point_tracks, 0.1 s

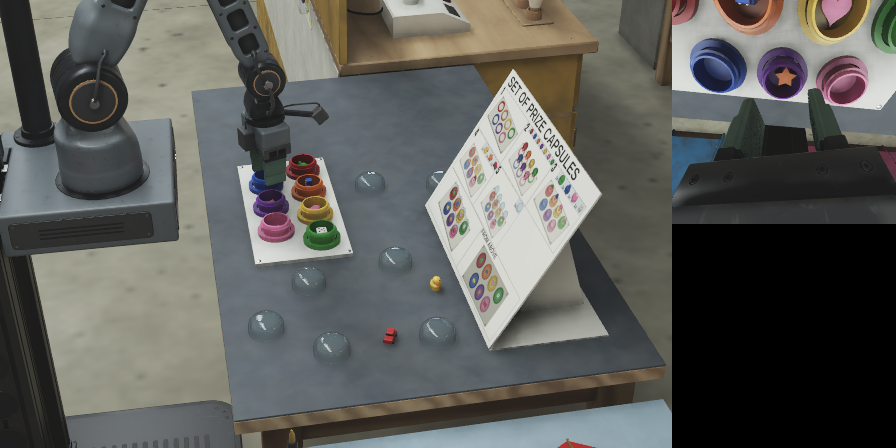R -121 -97 1985, 3 83 55, 45 48 -75, 46. Base. Camera 1084, -2 -84 -55
0: (263.3, 109.3, 1.919)
1: (260.2, 160.7, 2.010)
2: (275.2, 177.1, 1.960)
base: (0.000, 0.000, 0.000)

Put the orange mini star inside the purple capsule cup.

0: (263.3, 106.4, 1.916)
1: (260.1, 158.0, 2.007)
2: (275.1, 174.4, 1.957)
